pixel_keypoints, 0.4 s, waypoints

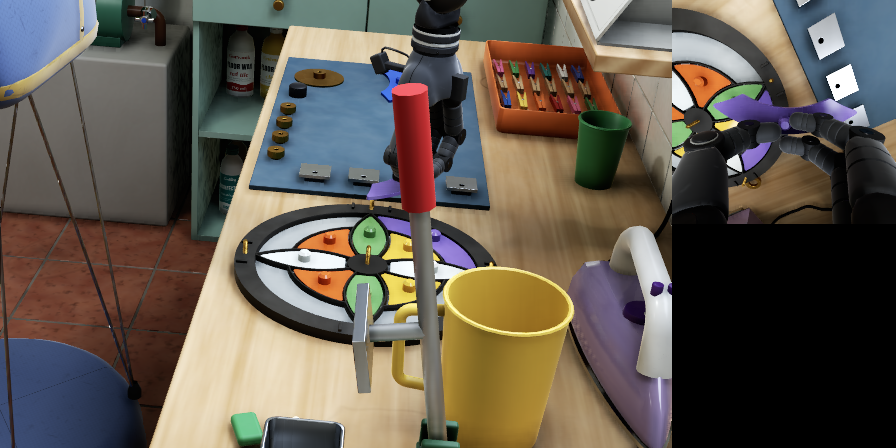R 110 -63 1463, -7 88 47, 57 -35 75, 3, tips 0 -15 159, 15 15 161, -15 5 158. Base. Camera 1522, 7 -89 -46

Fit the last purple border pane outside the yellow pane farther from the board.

R608378407593516412602510409t500507496i500491496m500500500 B500500500
